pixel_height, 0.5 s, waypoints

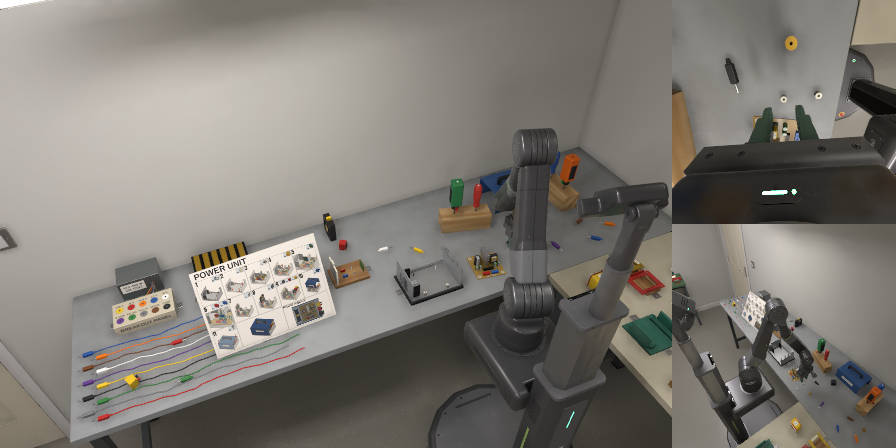R 540 1401 1356, 0 100 0, 38 0 -92, 32. Base. Camera 1470, -5 67 74, 100 8 0

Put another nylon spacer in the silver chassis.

R512256019500500500492 B500500500
